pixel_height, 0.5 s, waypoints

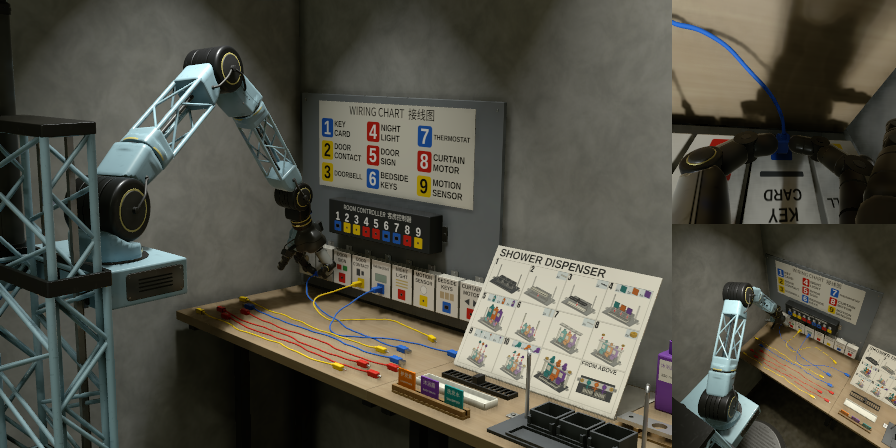R -54 629 2535, 24 91 34, -72 -7 69, 11, tips 0 -19 156, 30 126 156, 0 15 160, -30 112 167. Base. Camera 700, 0 18 98, 100 0 0

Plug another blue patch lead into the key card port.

R320273069499506501489t500507496i500499501m500489495r500504496 B500500500
